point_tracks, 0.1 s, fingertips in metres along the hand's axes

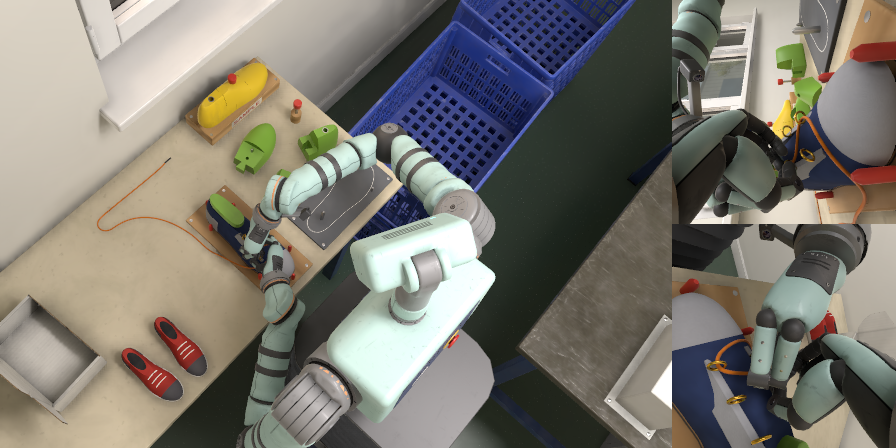R -206 47 1633, -38 10 92, -38 89 -25, 0, tips 15 32 91, 16 43 92, 6 38 53. L -188 57 1633, -70 -24 67, -40 91 -9, 3, tips 14 -28 90, 15 -51 92, 5 -36 63. Base. Camera 2436, 12 -35 -93
0: (261.4, 239.4, 1.523)
1: (248.3, 239.6, 1.635)
2: (244.7, 247.3, 1.630)
3 thumb: (0.015, 0.032, 0.091)
4 index: (0.016, 0.043, 0.092)
5 middle: (0.006, 0.038, 0.053)
10: (288.1, 262.1, 1.553)
11: (252.0, 252.2, 1.632)
12: (256.2, 243.0, 1.634)
13 thumb: (0.014, -0.028, 0.090)
14 index: (0.015, -0.051, 0.092)
15 middle: (0.005, -0.036, 0.063)
base: (0.000, 0.000, 0.000)

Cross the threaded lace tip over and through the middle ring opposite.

0: (262.6, 239.7, 1.518)
1: (247.1, 238.8, 1.629)
2: (243.5, 246.7, 1.623)
3 thumb: (0.016, 0.039, 0.087)
4 index: (0.018, 0.036, 0.088)
5 middle: (0.006, 0.037, 0.053)
10: (291.3, 263.3, 1.543)
11: (254.8, 253.3, 1.622)
12: (259.0, 244.0, 1.624)
13 thumb: (0.015, -0.028, 0.090)
14 index: (0.015, -0.052, 0.092)
15 middle: (0.005, -0.037, 0.062)
